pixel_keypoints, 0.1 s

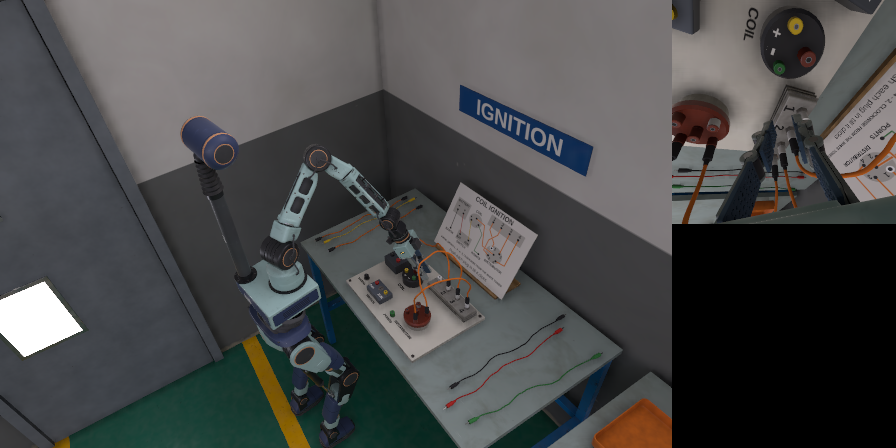R 348 188 1855, 54 73 42, 41 -66 63, 27. Base. Camera 1518, -14 -75 -65

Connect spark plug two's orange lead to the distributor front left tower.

R566534515571573522577562521 B500500500
